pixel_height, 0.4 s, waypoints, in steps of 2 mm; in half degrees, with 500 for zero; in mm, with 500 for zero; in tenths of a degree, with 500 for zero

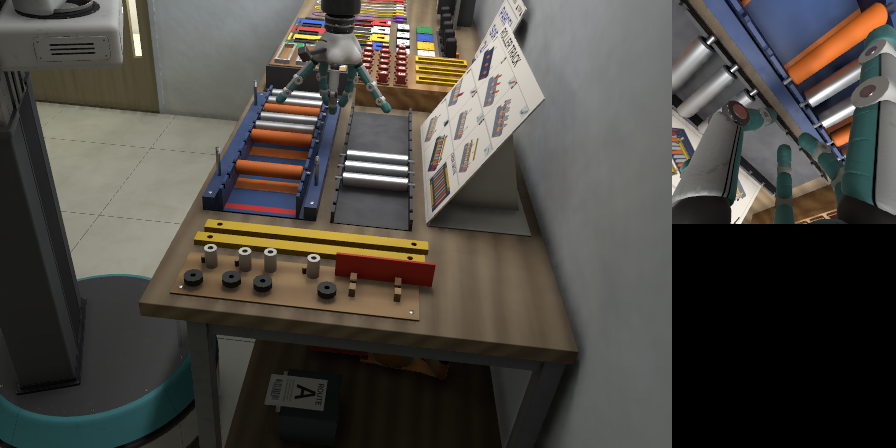R 26 511 1198, -1 100 -7, 9 7 99, 37, tips 0 -28 147, 108 -35 133, 15 22 146, -15 21 147, -110 -36 132. Base. Camera 1425, 3 56 83, 100 -6 0

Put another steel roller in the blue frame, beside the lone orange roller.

R370122449487500501501i503498497m501500500r500500500l497499497 B500500500
